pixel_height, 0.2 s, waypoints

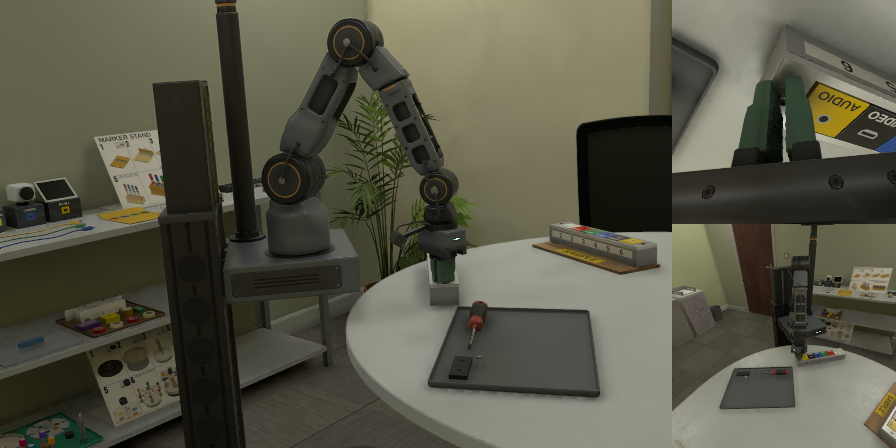R 198 420 1460, 1 100 0, -50 1 87, 7. Base. Camera 483, -1 20 98, 100 7 0

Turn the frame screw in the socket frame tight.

R442275063501560500493 B500500500
